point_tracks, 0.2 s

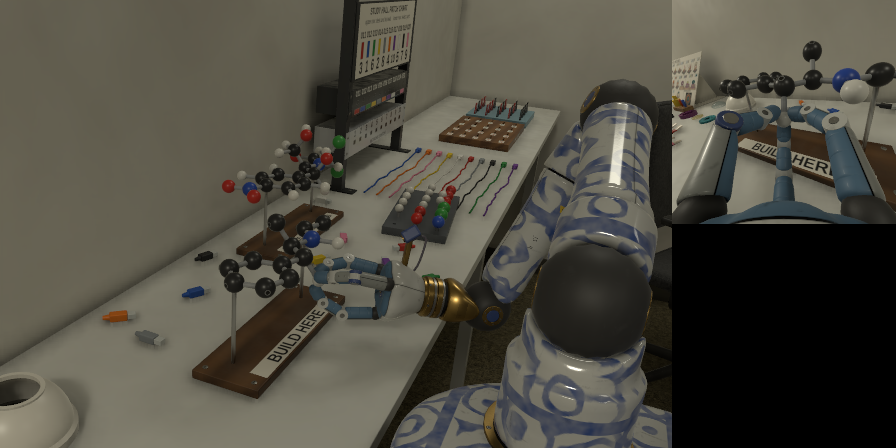R -21 80 957, -97 -17 -15, -19 27 94, 11, tips 0 -13 145, 10 8 145, -13 8 146. Base. Camera 1306, 7 -93 -36
0: (400.3, 291.5, 0.974)
1: (322.0, 276.5, 0.942)
2: (318.4, 280.6, 0.972)
3: (0.000, -0.013, 0.145)
4: (0.010, 0.008, 0.145)
5: (-0.013, 0.008, 0.146)
base: (0.000, 0.000, 0.000)

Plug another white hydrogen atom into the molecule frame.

0: (396.4, 287.7, 0.974)
1: (320.1, 269.4, 0.926)
2: (312.7, 278.2, 0.986)
3: (0.000, 0.021, 0.118)
4: (-0.030, -0.017, 0.102)
5: (0.030, -0.017, 0.100)
